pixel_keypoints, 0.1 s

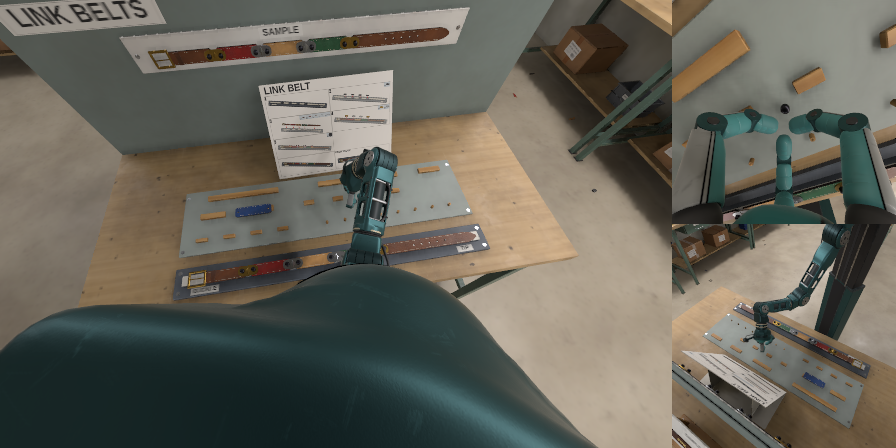R 62 -85 846, 0 47 88, 64 68 -36, 15, tips 0 -16 136, 13 8 137, -14 8 136. Base. Head 19 62. Camera 743, 0 -46 -89

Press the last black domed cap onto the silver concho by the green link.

R521426507514453509523466505t500500500i500500500m500500500 B500500500 E499500
